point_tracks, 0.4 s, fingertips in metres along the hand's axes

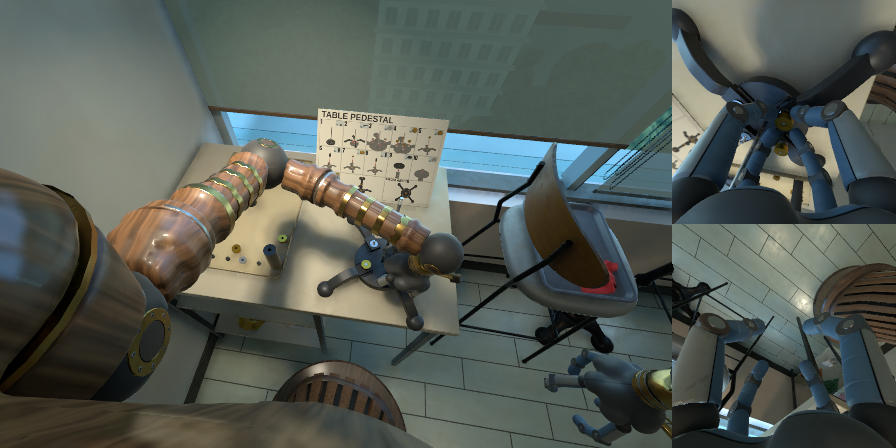R 557 393 659, 0 55 84, -95 -26 17, 80, tips 0 -50 179, 50 0 179, 0 50 179, -50 0 179. L 170 142 825, -12 30 95, 48 85 -21, 33, tips 0 27 179, 26 0 179, 0 -26 179, -26 0 179. Base. Camera 1701, 0 -55 -84
0: (620.6, 390.9, 0.558)
1: (601.1, 401.8, 0.650)
2: (553.7, 386.1, 0.667)
3 thumb: (0.000, -0.050, 0.179)
4 index: (0.050, 0.000, 0.179)
5 middle: (0.000, 0.050, 0.179)
6 ring: (-0.050, 0.000, 0.179)
10: (409.3, 265.7, 0.711)
11: (398.7, 280.4, 0.819)
12: (389.2, 264.2, 0.830)
13 thumb: (0.000, 0.027, 0.179)
14 index: (0.026, 0.000, 0.179)
15 middle: (0.000, -0.026, 0.179)
16 ring: (-0.026, 0.000, 0.179)
base: (0.000, 0.000, 0.000)

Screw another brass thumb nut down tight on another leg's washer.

0: (620.7, 391.0, 0.558)
1: (601.2, 401.9, 0.650)
2: (553.8, 386.2, 0.667)
10: (409.1, 265.9, 0.712)
11: (399.2, 279.8, 0.821)
12: (388.5, 264.4, 0.831)
14 index: (0.026, 0.000, 0.178)
15 middle: (0.000, -0.025, 0.179)
16 ring: (-0.025, 0.000, 0.179)
